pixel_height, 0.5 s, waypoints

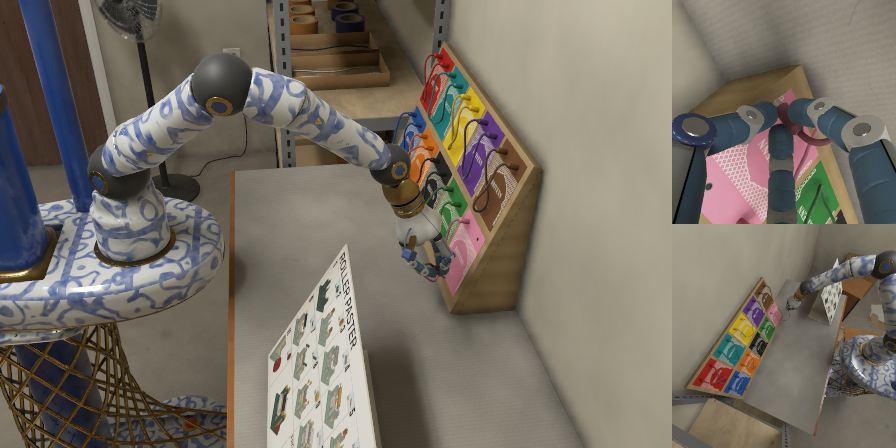R 194 825 1037, 41 91 0, -64 28 72, 9, tips 0 -14 147, 12 5 148, -10 3 148. Base. Camera 963, 0 57 82, 100 1 0

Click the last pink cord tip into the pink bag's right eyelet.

R449234187532448472491t500501500i492499497m509500497
